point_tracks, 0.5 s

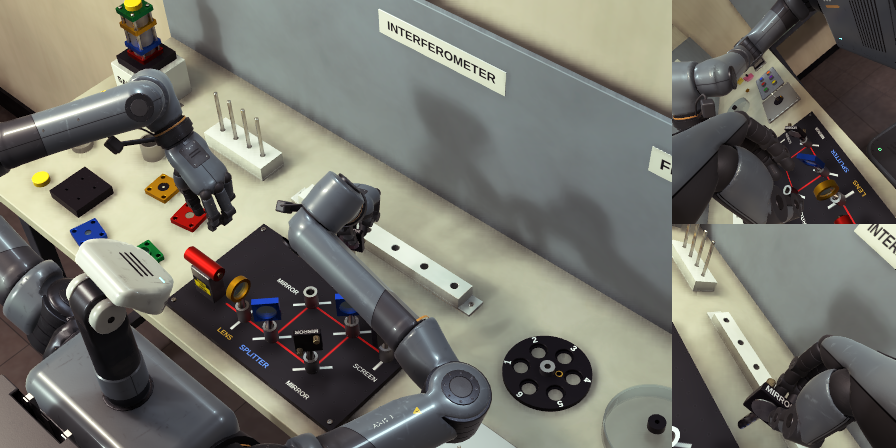R 31 15 1894, 8 67 74, 31 -72 62, 7, tips 17 35 123, 25 59 124, 6 58 124, -13 41 57. L -211 -15 1833, 9 67 73, -73 -46 51, 25, tips 17 -26 123, 25 -67 125, 6 -67 125, -13 -40 67. Base. Camera 2424, -8 -68 -73
0: (347.7, 182.5, 1.805)
1: (350.7, 237.6, 1.885)
2: (355.5, 225.9, 1.902)
3: (0.017, 0.035, 0.123)
4: (0.025, 0.059, 0.124)
5: (0.006, 0.058, 0.124)
6: (-0.013, 0.041, 0.057)
10: (192.8, 161.2, 1.745)
11: (196.7, 207.4, 1.845)
12: (215.2, 219.8, 1.822)
13: (0.017, -0.026, 0.123)
14: (0.025, -0.067, 0.125)
15: (0.006, -0.067, 0.125)
16: (-0.013, -0.040, 0.067)
base: (0.000, 0.000, 0.000)

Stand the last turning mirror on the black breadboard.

0: (301.8, 203.4, 1.808)
1: (308.6, 255.8, 1.891)
2: (308.6, 246.8, 1.904)
3: (0.021, 0.068, 0.107)
4: (0.024, 0.044, 0.117)
5: (0.006, 0.041, 0.115)
10: (192.8, 161.2, 1.745)
11: (196.6, 207.2, 1.845)
12: (215.3, 219.9, 1.822)
14: (0.026, -0.068, 0.125)
15: (0.006, -0.067, 0.124)
16: (-0.013, -0.040, 0.066)
